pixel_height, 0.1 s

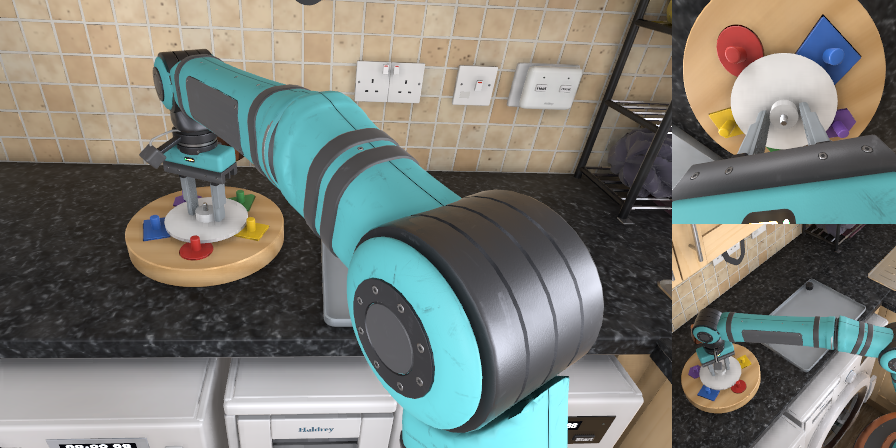R -208 414 665, 0 100 0, -94 0 34, 43. Camera 476, 3 55 84, 100 -5 0

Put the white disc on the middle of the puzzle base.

R205209062500500500505
